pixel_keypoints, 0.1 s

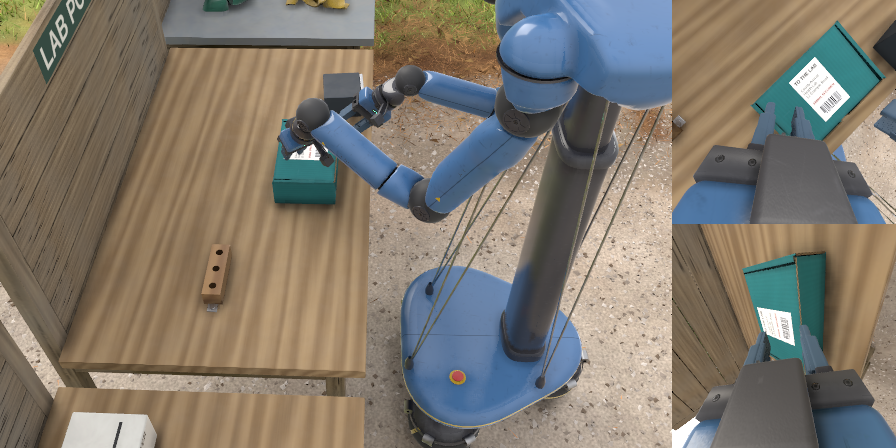R 24 -257 1846, -70 42 57, 71 47 53, 44. L -109 -182 1756, -26 26 93, 84 -42 35, 26. Base. Camera 1346, -2 -67 -75

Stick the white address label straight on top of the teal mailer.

R539292504497320511525343513 L466343526463365525449375525 B500500500
